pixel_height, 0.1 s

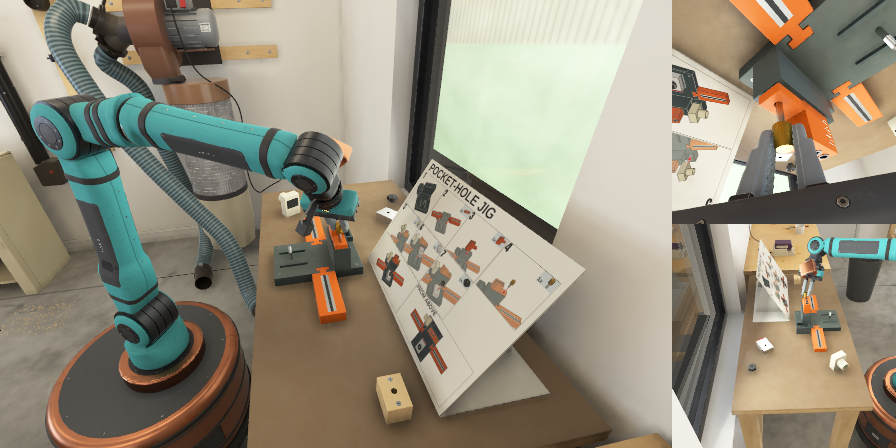R -6 370 627, 17 85 50, -94 0 33, 18. Camera 512, -2 50 86, 100 4 0

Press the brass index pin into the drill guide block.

R338226138500500500482
